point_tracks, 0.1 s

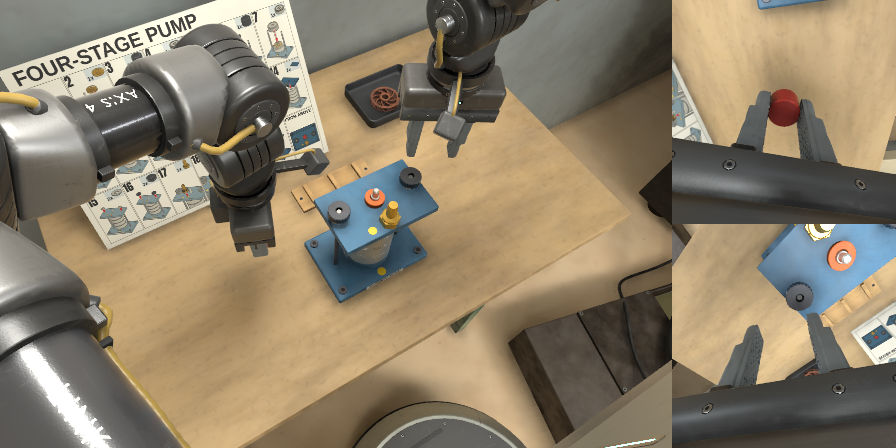R 127 -102 643, -3 49 87, -100 -2 -3, 44. L -106 18 668, -3 49 87, 17 86 -47, 27. Camera 739, 3 -49 -87
0: (453.9, 76.4, 0.538)
1: (455.4, 145.6, 0.644)
2: (407.3, 144.5, 0.642)
10: (246.6, 188.3, 0.564)
11: (259.2, 251.6, 0.657)
12: (255.9, 221.6, 0.680)

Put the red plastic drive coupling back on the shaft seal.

0: (490.3, 60.5, 0.553)
1: (486.2, 130.6, 0.658)
2: (439.2, 129.6, 0.656)
10: (267.5, 159.5, 0.532)
11: (274.8, 227.5, 0.627)
12: (277.2, 203.5, 0.645)
